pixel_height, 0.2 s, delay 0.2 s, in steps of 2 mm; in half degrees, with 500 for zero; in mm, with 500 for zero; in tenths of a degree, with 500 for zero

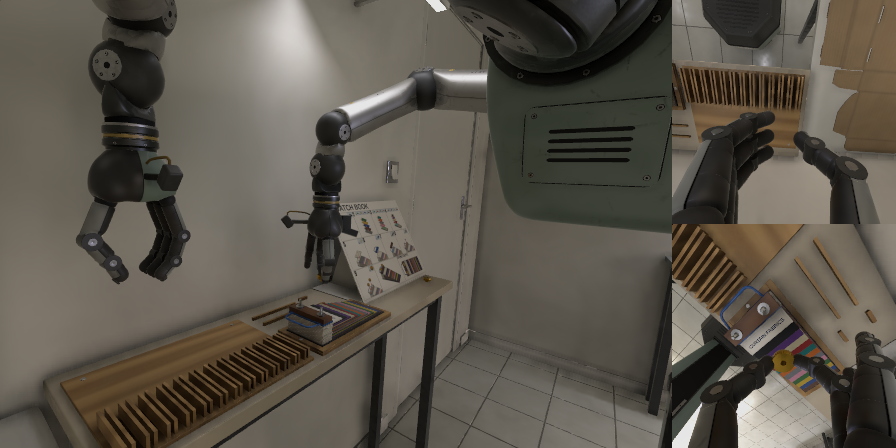R -18 216 726, 0 100 -1, -24 1 97, 18, tips 0 -20 144, 23 85 143, 0 17 146, -23 77 145. L -249 126 415, 1 100 0, -63 0 -78, 21, tips 0 20 144, 23 -19 147, 0 -19 147, -23 -18 146. Base. Camera 1166, 1 14 99, 100 -5 0

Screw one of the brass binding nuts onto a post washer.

R308276474500464500486t500523490i500500500m500467482r500500500 L137266520500500500501t500500500i500500500m500500500r500500500 B500500500
